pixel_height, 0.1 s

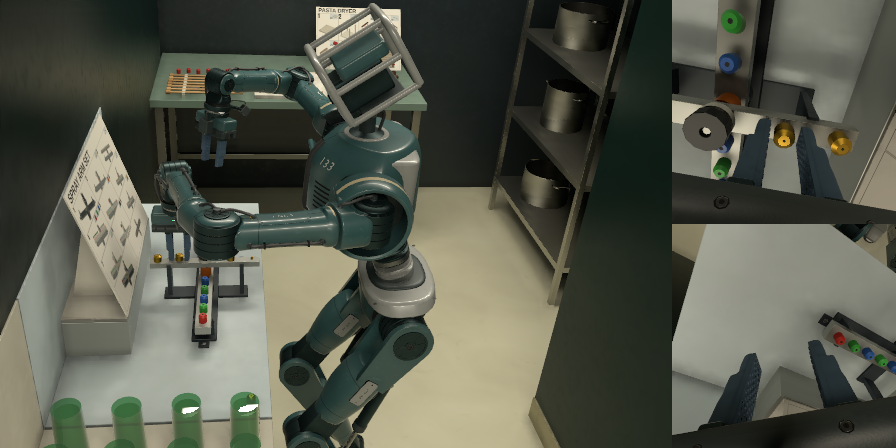R -280 827 1741, -10 99 -12, 76 0 -65, 44. L -312 929 1423, 0 100 0, -100 0 -8, 25. Base. Camera 1043, 3 50 87, 100 -6 0

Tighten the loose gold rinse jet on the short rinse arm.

R211158216 L178254114501441500500 B500500500
